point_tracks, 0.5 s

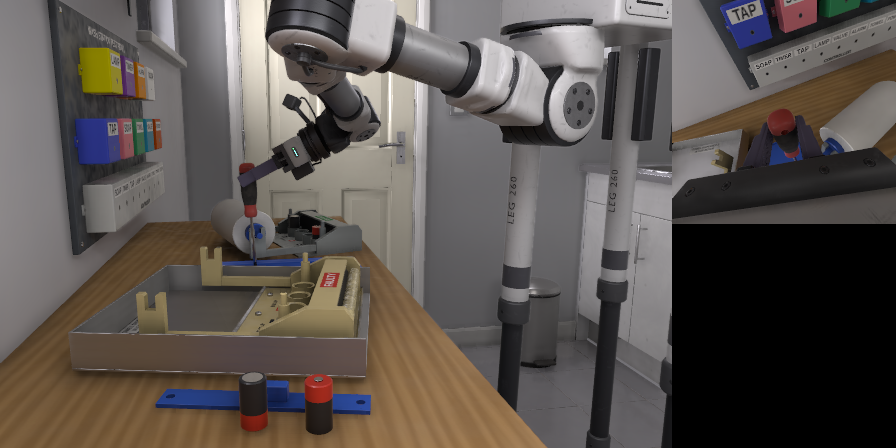R -158 -83 1000, -88 45 15, 7 -19 98, 32. Base. Camera 278, -1 -98 -19
0: (305.4, 145.8, 0.982)
1: (244.2, 178.5, 0.975)
2: (250.6, 175.6, 1.025)
base: (0.000, 0.000, 0.000)

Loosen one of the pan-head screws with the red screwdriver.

0: (308.9, 137.0, 0.979)
1: (255.7, 181.3, 0.976)
2: (261.2, 178.4, 1.024)
